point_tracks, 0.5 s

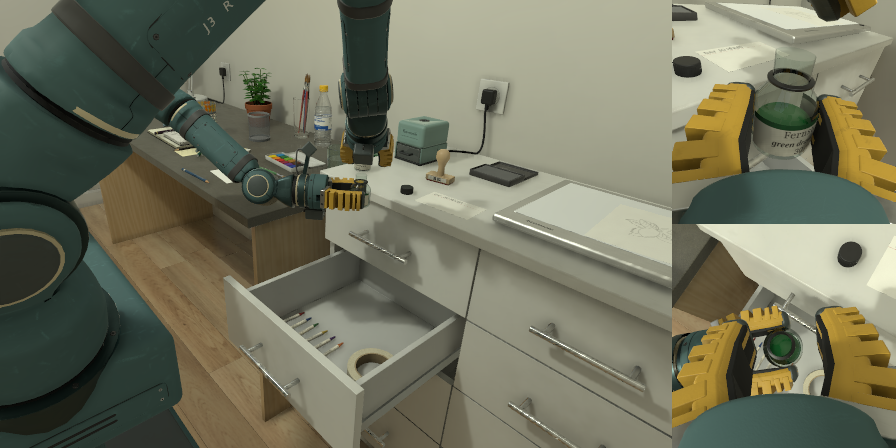R 59 -129 830, 8 34 94, 99 10 -12, 43. L 45 -58 870, 99 8 -9, -11 43 -90, 38. Camera 692, 3 -90 -44
0: (365.3, 119.4, 0.718)
1: (349.7, 153.3, 0.834)
2: (382.9, 156.0, 0.827)
10: (298.2, 189.3, 0.880)
11: (356.9, 199.1, 0.844)
12: (358.8, 188.3, 0.896)

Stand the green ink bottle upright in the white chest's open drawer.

0: (385.8, 99.0, 0.773)
1: (370.3, 148.0, 0.874)
2: (400.9, 152.2, 0.859)
10: (298.4, 189.5, 0.880)
11: (357.4, 198.3, 0.848)
12: (358.9, 189.3, 0.891)
